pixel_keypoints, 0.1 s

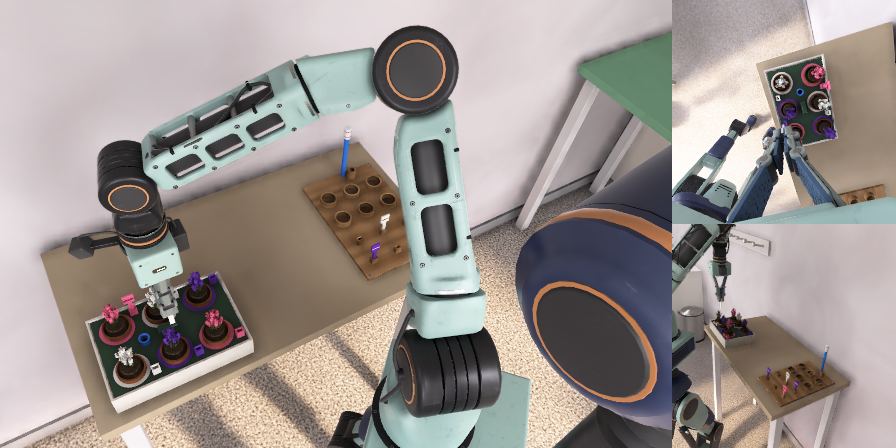R -264 123 890, -7 63 77, -49 -69 53, 3. Base. Camera 1018, 7 -63 -77

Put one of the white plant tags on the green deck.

R296586512313656512309642509 B500500500
